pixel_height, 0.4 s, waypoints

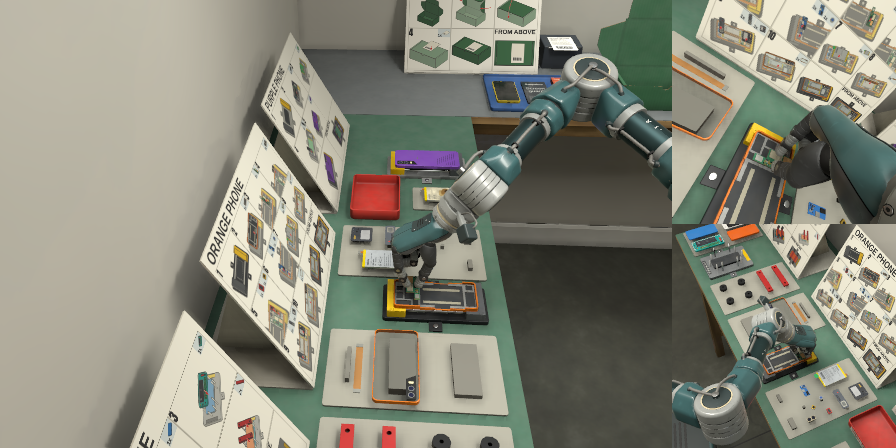R 124 783 893, 1 100 -5, -99 2 16, 1, tips 14 34 125, 16 55 126, 6 45 63, -10 42 56, -22 42 51. Base. Camera 833, -1 59 81, 100 2 0

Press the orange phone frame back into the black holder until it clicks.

R438254051500500500499t502514496i502488495m500500500r500500501l500500500 B500500500
